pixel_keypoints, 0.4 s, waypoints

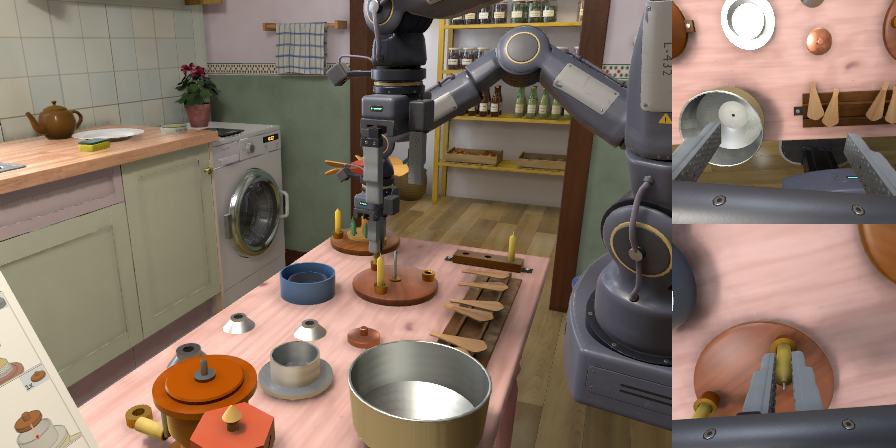R 87 46 1189, 1 95 31, 56 -26 79, 13. L 82 -54 756, 2 95 31, 55 -26 79, 110. Base. Camera 482, -1 -95 -31

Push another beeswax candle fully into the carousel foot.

R540449500534536495545526505 L562304500 B500500500
